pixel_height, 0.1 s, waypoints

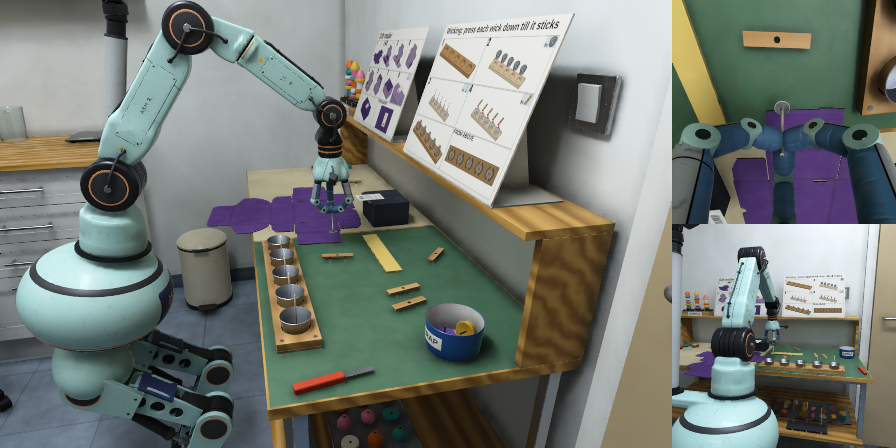R -15 404 1080, 1 100 1, -90 0 43, 0, tips 0 -9 132, 6 3 133, -7 4 133. Base. Camera 503, 0 38 93, 100 1 0

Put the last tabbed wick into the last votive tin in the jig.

R307212103500501501500t500502499i497499498m502498498 B500500500
